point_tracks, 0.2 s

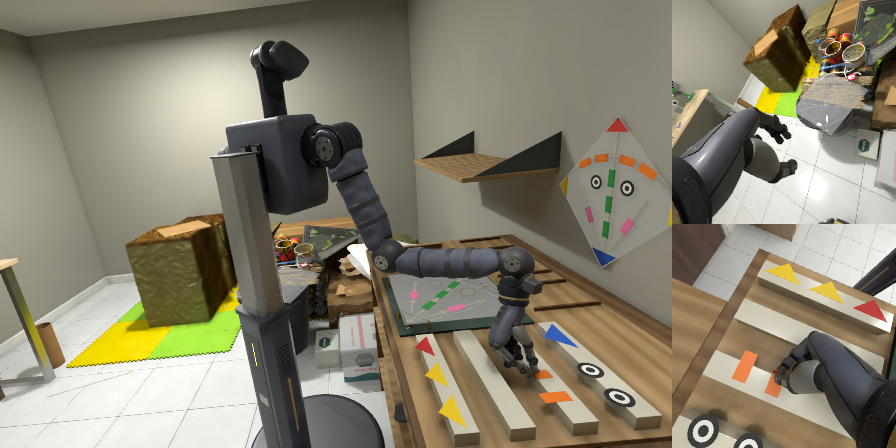R 409 306 707, 55 83 -12, -81 56 15, 0, tips 15 40 125, 16 55 126, 6 44 74, -10 40 66, -21 39 59. L -213 -109 1647, 11 96 27, 72 11 -69, 33, tips 15 -23 125, 24 -71 126, 6 -71 125, -10 -40 66, -21 -39 59. Base. Camera 1427, -11 -96 -27
0: (494.5, 318.7, 0.721)
1: (533.1, 365.5, 0.705)
2: (524.5, 370.1, 0.708)
3: (0.015, 0.040, 0.125)
4: (0.016, 0.055, 0.126)
5: (0.006, 0.044, 0.074)
6: (-0.010, 0.040, 0.066)
7: (-0.021, 0.039, 0.059)
10: (288.0, 176.7, 1.615)
11: (295.1, 201.3, 1.629)
12: (288.3, 200.6, 1.665)
13: (0.015, -0.023, 0.125)
14: (0.024, -0.071, 0.126)
15: (0.006, -0.071, 0.125)
16: (-0.010, -0.040, 0.066)
17: (-0.021, -0.039, 0.059)
base: (0.000, 0.000, 0.000)

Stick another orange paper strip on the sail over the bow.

0: (494.4, 318.1, 0.721)
1: (533.0, 364.9, 0.705)
2: (524.5, 369.5, 0.708)
3: (0.015, 0.047, 0.123)
4: (0.017, 0.049, 0.124)
5: (0.006, 0.044, 0.073)
6: (-0.010, 0.040, 0.065)
10: (288.0, 176.7, 1.614)
11: (295.1, 201.3, 1.629)
12: (288.3, 200.6, 1.665)
14: (0.024, -0.070, 0.126)
15: (0.006, -0.070, 0.125)
